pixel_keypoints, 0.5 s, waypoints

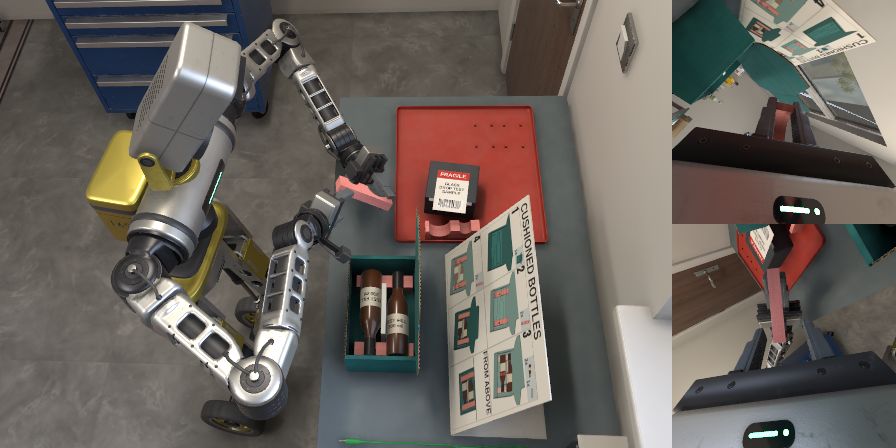R 13 -38 1431, 45 -31 84, -35 80 48, 52. L 110 -54 1515, 47 70 -54, 45 -71 -54, 21. Base. Camera 1438, -7 -52 -85

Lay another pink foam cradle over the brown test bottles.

R474489502510442498495480502 L522410499552454500544471498 B500500500
